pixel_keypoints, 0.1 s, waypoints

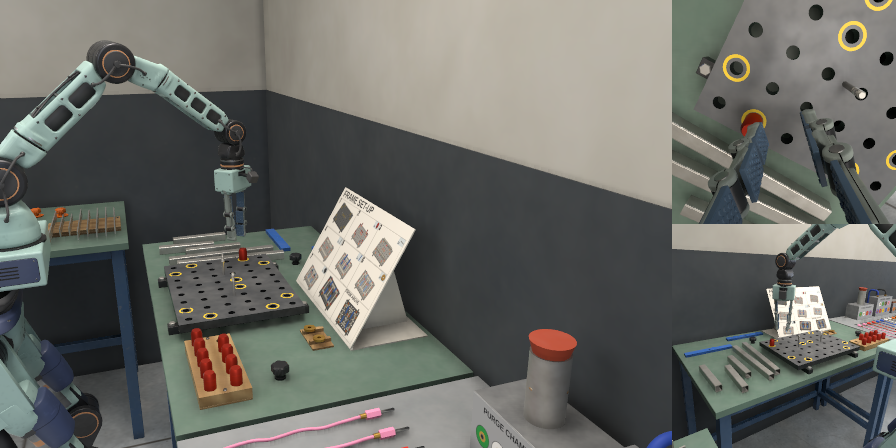R -282 19 1696, 1 96 29, -42 27 -87, 34. Base. Camera 1454, -1 -96 -29

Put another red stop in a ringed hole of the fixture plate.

R391448469399508470388516469
